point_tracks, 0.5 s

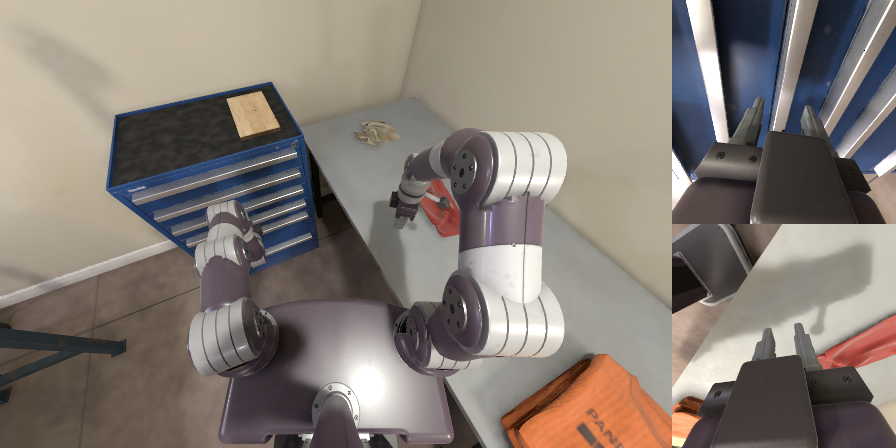R 201 -11 714, 1 54 84, 20 -82 53, 30. L -392 -28 980, -42 -69 59, 6 63 77, 55. Base. Head 0 57. Camera 1520, 0 -54 -84
0: (408.3, 195.1, 0.613)
1: (397.7, 225.9, 0.701)
2: (398.5, 213.2, 0.727)
10: (250.6, 236.4, 0.908)
11: (248.3, 222.0, 1.009)
12: (242.0, 210.8, 0.951)
base: (0.000, 0.000, 0.000)
head: (-0.002, 1.002)

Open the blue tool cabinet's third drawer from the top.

0: (408.3, 195.1, 0.613)
1: (397.8, 225.9, 0.701)
2: (398.6, 213.2, 0.727)
10: (250.2, 233.5, 0.927)
11: (247.5, 218.7, 1.024)
12: (241.4, 208.0, 0.964)
